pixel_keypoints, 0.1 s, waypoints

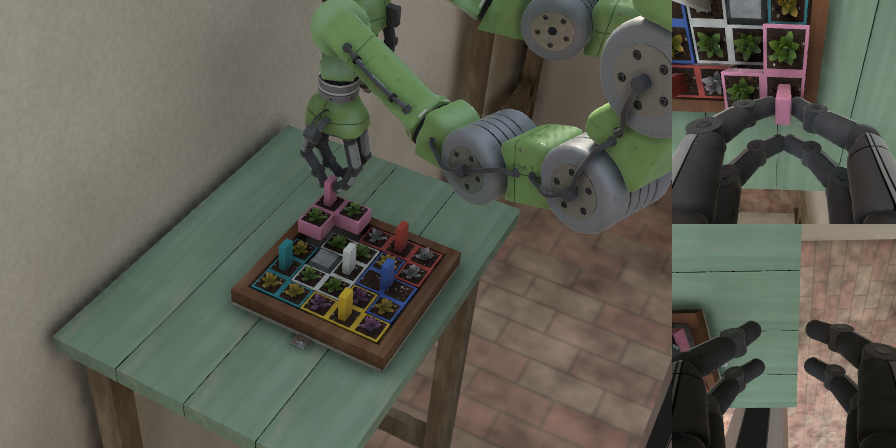R 48 -245 1555, -2 76 65, 50 -56 67, 36, tips 19 -26 147, 18 26 146, -18 26 147, -18 -26 146. L 0 -74 1467, -3 78 63, -87 -33 37, 6, tips 18 10 146, 18 -12 146, -18 -5 146, -18 6 145. Base. Camera 1005, 3 -76 -65

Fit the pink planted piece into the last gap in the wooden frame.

R531176500521286501536265499t500499500i500500500m500500500r500500500 L501331501493426500504432502t500483492i500524488m500522488r500478488 B500500500
